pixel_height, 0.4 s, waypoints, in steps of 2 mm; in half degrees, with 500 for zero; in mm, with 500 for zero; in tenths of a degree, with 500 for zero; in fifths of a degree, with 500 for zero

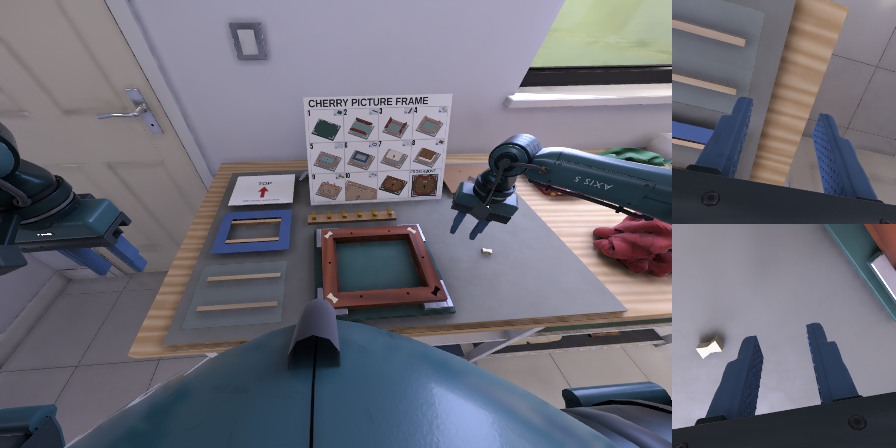R 316 422 359, 0 100 1, -90 -1 43, 34. L -352 314 196, 0 100 0, -99 0 -10, 46. Base. Head -4 48. Camera 1318, 0 74 67, 100 0 0

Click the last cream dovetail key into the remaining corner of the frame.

R492241438500481499500 L118264502 B500500500
